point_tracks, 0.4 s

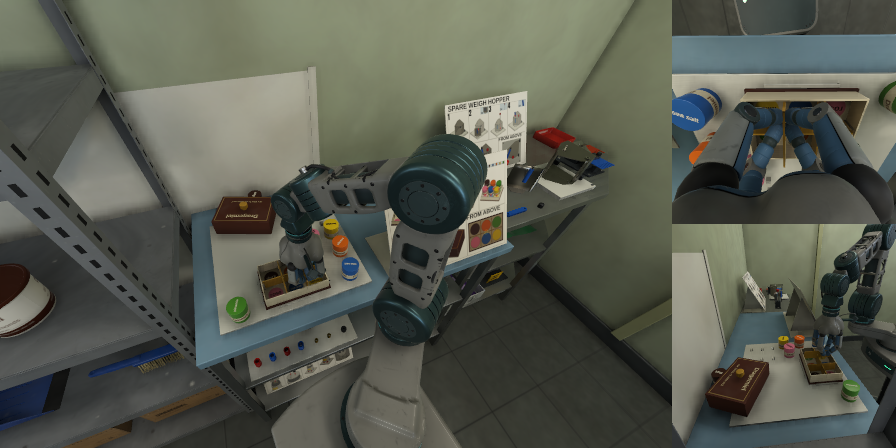R -84 135 720, -1 70 71, -92 -29 27, 5, tips 0 -12 156, 12 0 157, 0 12 157, -11 0 156. Base. Camera 672, 1 -70 -71
0: (299.8, 244.5, 0.634)
1: (307.7, 274.9, 0.717)
2: (299.5, 271.7, 0.723)
3: (0.000, -0.012, 0.156)
4: (0.012, 0.000, 0.157)
5: (0.000, 0.012, 0.157)
6: (-0.011, 0.000, 0.156)
base: (0.000, 0.000, 0.000)

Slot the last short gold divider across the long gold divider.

0: (300.2, 247.1, 0.642)
1: (307.2, 276.6, 0.725)
2: (300.7, 274.0, 0.730)
3: (0.000, -0.003, 0.151)
4: (-0.006, 0.001, 0.147)
5: (0.002, -0.006, 0.146)
6: (0.004, 0.001, 0.147)
